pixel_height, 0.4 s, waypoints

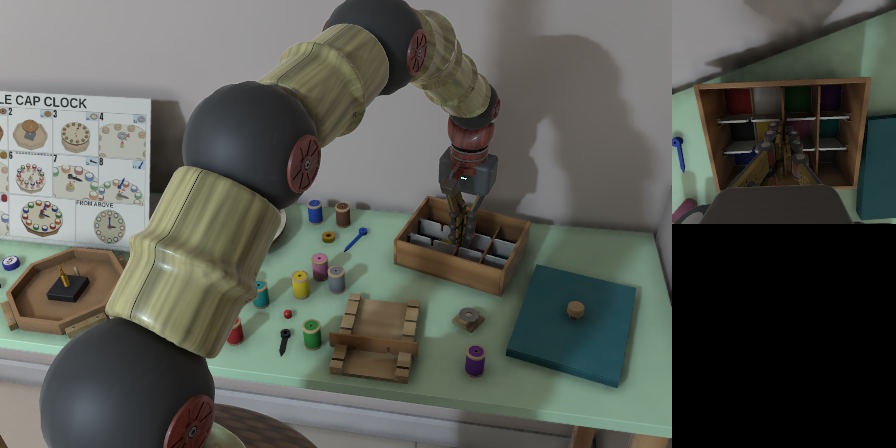R 194 802 990, 0 100 0, 88 0 -48, 2. Base. Camera 843, -3 61 79, 100 5 0

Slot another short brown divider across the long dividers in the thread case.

R462237041500500500516 B500500500
